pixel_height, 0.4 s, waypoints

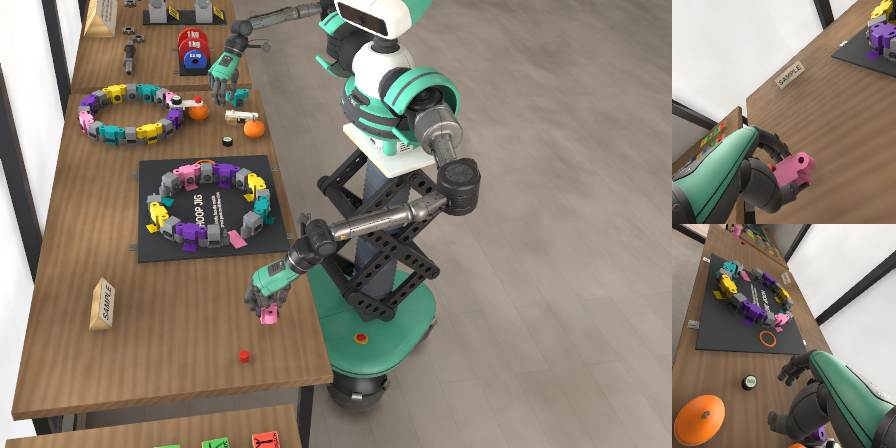R -264 1053 1951, -3 100 -1, -44 -2 -90, 44, tips 15 17 124, 23 76 125, 6 76 125, -10 40 66, -22 39 59. L -66 1101 1101, 0 100 0, 98 0 20, 31, tips 15 -24 124, 24 -69 125, 6 -69 125, -10 -41 58, -21 -40 53. Base. Camera 1187, 5 62 79, 100 -8 0

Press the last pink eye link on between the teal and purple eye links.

R226098135500500500499t500500500i500499500m500500500r500500500l500500500 L257264125500537500485t502478494i499512497m500512496r499498498l500498498 B500500500
